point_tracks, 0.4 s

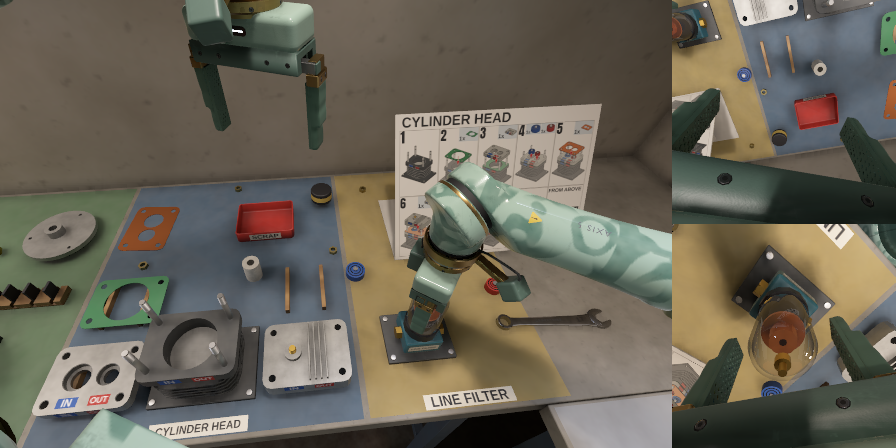R 146 122 513, 1 69 73, -53 62 -58, 80. L -80 -112 381, 0 69 73, -95 -24 22, 110. Base. Head 19 47. Camera 583, 0 -68 -73
0: (447.0, 253.5, 0.426)
1: (439.9, 278.4, 0.542)
2: (416.1, 327.1, 0.485)
10: (245.9, 4.5, 0.294)
11: (217.1, 116.5, 0.395)
12: (318.7, 136.0, 0.367)
base: (0.000, 0.000, 0.000)
head: (0.333, 0.819)

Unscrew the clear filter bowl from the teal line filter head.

0: (442.9, 263.9, 0.441)
1: (434.6, 295.5, 0.545)
2: (416.5, 322.0, 0.513)
10: (245.9, 4.4, 0.294)
11: (217.1, 116.4, 0.395)
12: (318.7, 136.0, 0.367)
head: (0.331, 0.818)
